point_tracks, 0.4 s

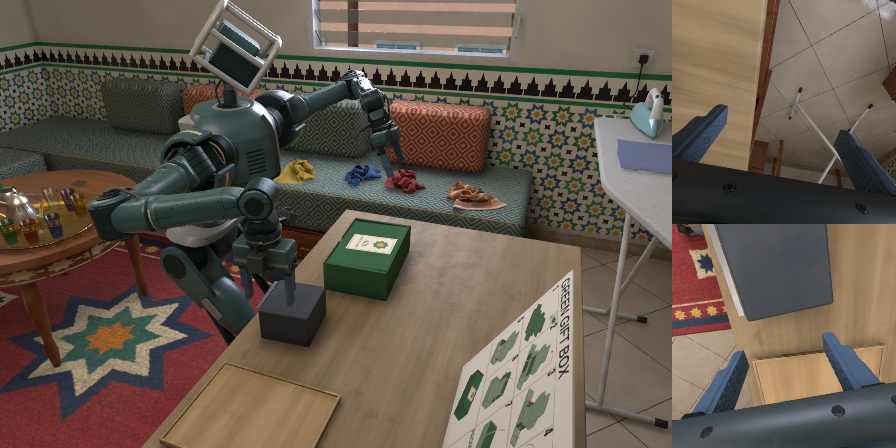R -130 139 998, 3 88 47, 96 11 -26, 76. L 182 -176 1560, 36 88 31, 37 -44 81, 110. Base. Camera 725, -2 -88 -47
0: (262.9, 240.9, 0.942)
1: (246.1, 290.6, 1.011)
2: (291.7, 297.9, 0.986)
10: (381.4, 128.4, 1.522)
11: (400.4, 158.0, 1.613)
12: (388.5, 173.0, 1.507)
base: (0.000, 0.000, 0.000)

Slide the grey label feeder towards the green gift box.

done
